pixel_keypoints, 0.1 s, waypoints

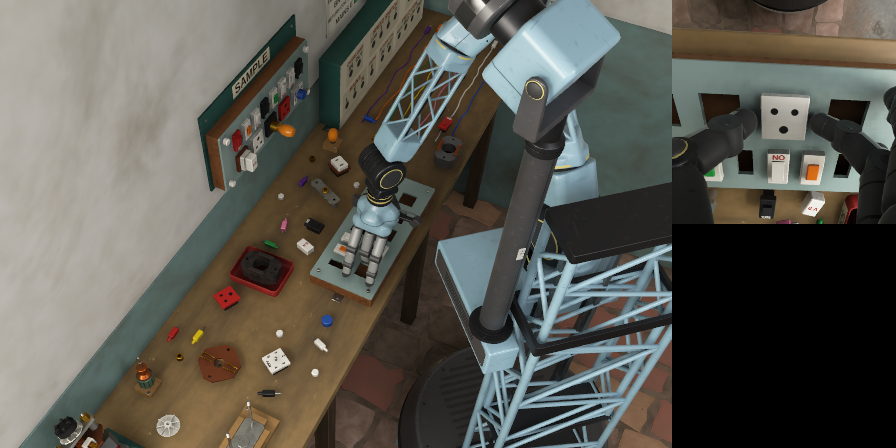R 97 53 1887, -1 64 77, -46 68 -57, 49, tips 0 -37 175, 30 97 176, 0 35 177, -30 97 176. Camera 2347, 1 -64 -77

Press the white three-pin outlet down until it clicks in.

R542477498547509499533542496t500500500i500521487m500501501r500522486
